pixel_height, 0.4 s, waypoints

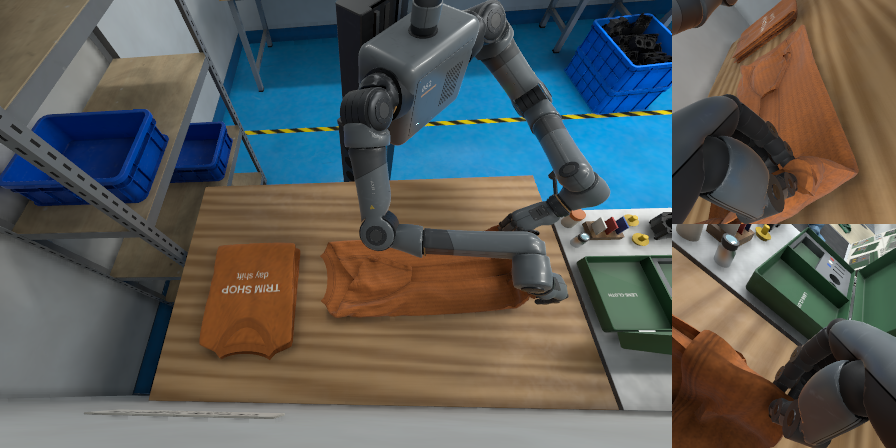R 476 865 240, -3 100 0, 100 3 0, 1, tips 18 43 121, 25 61 125, 6 61 125, -13 54 121. L 459 861 426, -11 99 -3, 96 11 27, 0, tips 18 -45 120, 25 -62 125, 6 -60 125, -13 -54 121. Base. Camera 957, -7 87 48, 100 8 0

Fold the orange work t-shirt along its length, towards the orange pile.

R522285147501502495499t504531482i498473488m500486494r500499500 L498221152500498500500t505471483i498526489m500514494r500501500 B500500500
